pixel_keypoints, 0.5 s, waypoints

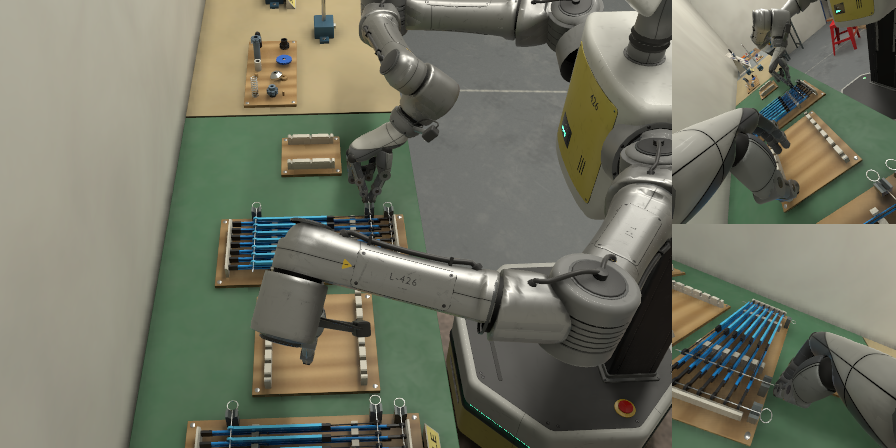R 61 -54 1411, -1 86 51, -100 -3 4, 0, tips 18 45 134, 19 54 135, 7 48 73, -11 45 66. L -37 164 1071, 0 70 72, 0 72 -70, 49, tips 13 -18 134, 25 -84 136, 7 -84 136, -11 -44 71. Base. Camera 1002, 0 -70 -71

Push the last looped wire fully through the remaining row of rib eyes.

R533375495536460496526460496t500500500i500500500m500499501r500500500 L471588500473699498474636501t500501500i500500500m500500500r500500500 B500500500
